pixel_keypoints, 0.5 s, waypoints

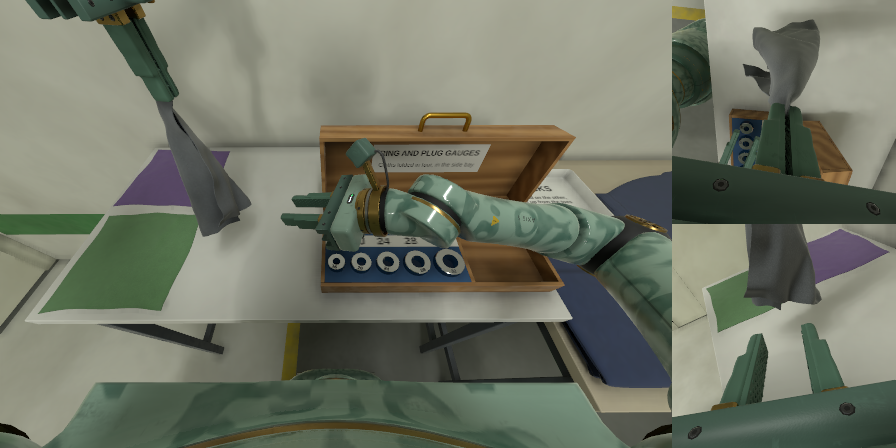R -67 -23 370, -89 -4 46, 32 -76 56, 30. L -210 -165 271, -1 58 81, 13 -81 58, 2. Base. Head 0 54. Camera 480, 0 -58 -81

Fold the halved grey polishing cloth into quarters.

R527479500 L231097500333291494320300507 B500500500 E500500
